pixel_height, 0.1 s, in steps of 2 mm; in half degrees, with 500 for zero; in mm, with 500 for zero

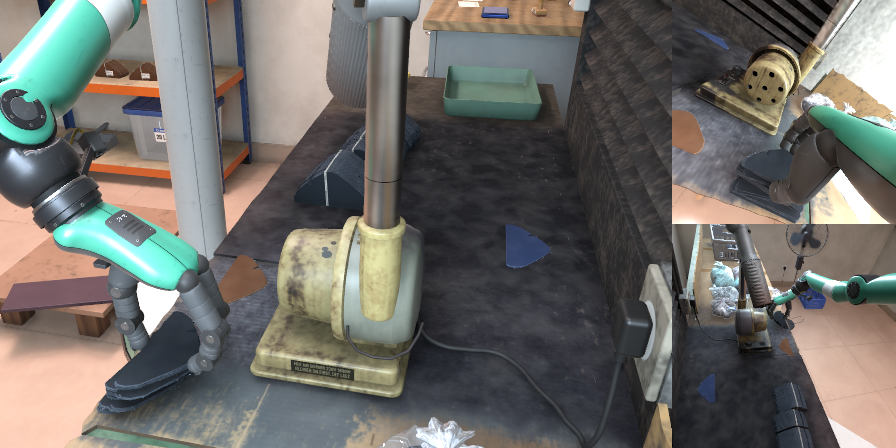R -176 434 533, 2 100 0, 95 -2 -31, 58, tips 21 17 154, 30 96 155, 6 96 155. Camera 1236, 0 48 88, 100 0 0

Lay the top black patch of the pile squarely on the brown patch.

R171339402500500500485t500503500i500498500m500499500
